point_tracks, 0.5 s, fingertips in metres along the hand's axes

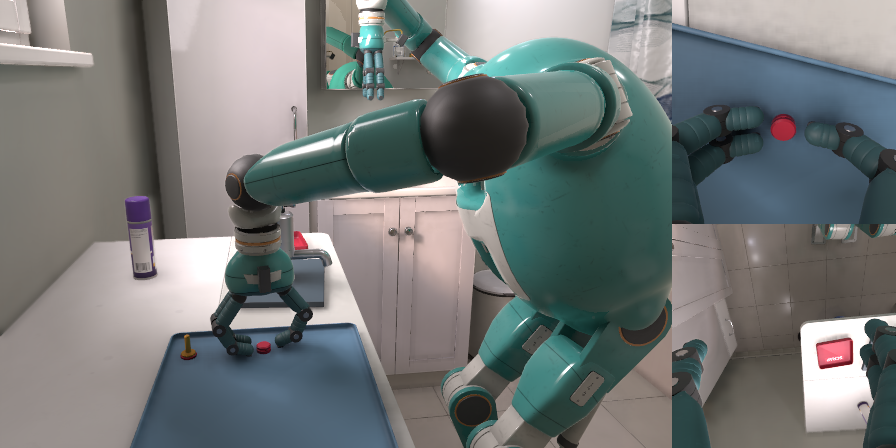R 82 -311 1249, 0 96 28, 9 27 -96, 126, tips 0 -75 146, 12 74 147, -12 74 147. L -100 173 733, 1 96 28, 95 -9 28, 30, tips 0 24 130, 12 -23 130, -12 -23 130. Base. Camera 374, 0 -96 -28
0: (370.4, 37.4, 1.216)
1: (365.3, 90.1, 1.319)
2: (374.5, 92.3, 1.179)
3 thumb: (0.000, -0.075, 0.146)
4 index: (0.012, 0.074, 0.147)
5 middle: (-0.012, 0.074, 0.147)
10: (258.6, 266.5, 0.699)
11: (280.9, 344.8, 0.740)
12: (244.8, 350.6, 0.726)
13 thumb: (0.000, 0.024, 0.130)
14 index: (0.012, -0.023, 0.130)
15 middle: (-0.012, -0.023, 0.130)
base: (0.000, 0.000, 0.000)

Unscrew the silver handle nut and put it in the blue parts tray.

0: (370.4, 37.4, 1.216)
1: (365.3, 90.1, 1.319)
2: (374.6, 92.4, 1.179)
10: (258.9, 240.0, 0.701)
11: (281.2, 320.9, 0.738)
12: (244.6, 323.9, 0.730)
